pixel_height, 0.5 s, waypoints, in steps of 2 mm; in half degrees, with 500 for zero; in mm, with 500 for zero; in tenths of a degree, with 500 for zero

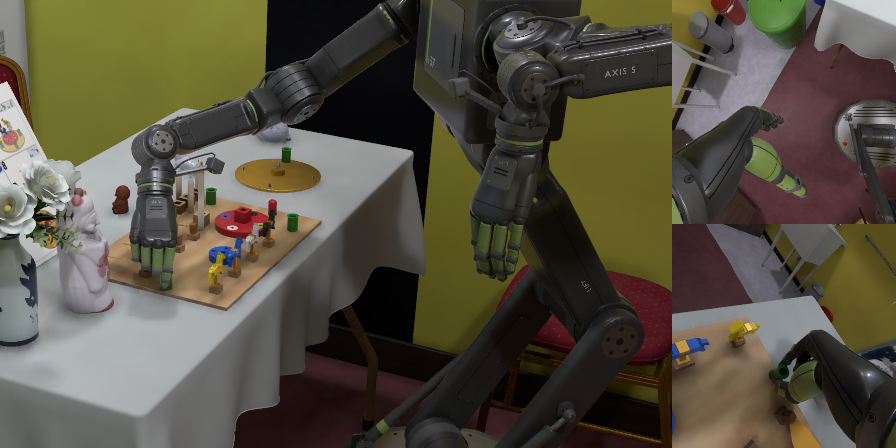R -241 865 1685, -1 100 0, 14 0 -99, 7, tips 15 30 124, 16 60 125, 7 44 69, -10 40 61, -21 40 55. L 264 607 1358, 38 82 42, 54 -57 62, 96, tips 15 12 123, 21 -106 124, 4 -106 125, -13 -107 122, -28 -104 102. Base. Camera 1635, 2 41 91, 100 -6 0

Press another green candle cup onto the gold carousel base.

R164267394500500500493t501508498i501491497m500500495r500501496l500501496 L507233514 B500500500
